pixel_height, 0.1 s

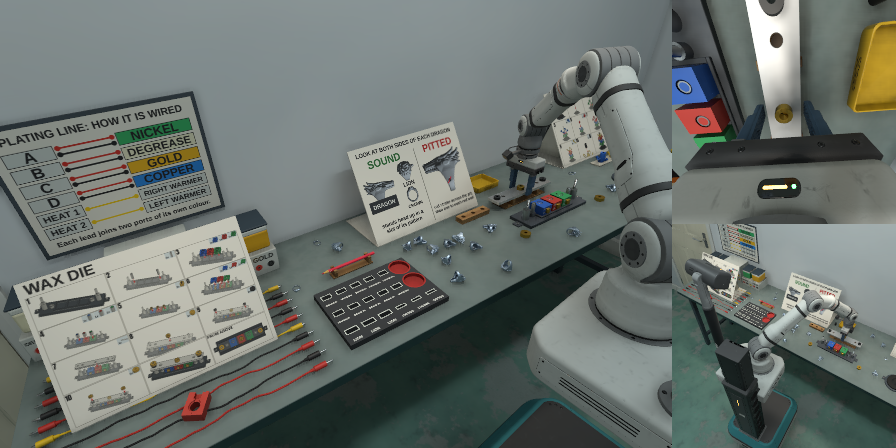R 591 631 1166, 0 100 0, -47 0 88, 55. Base. Camera 670, -5 53 85, 100 9 0

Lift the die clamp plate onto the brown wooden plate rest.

R519187040500500500507 B500500500
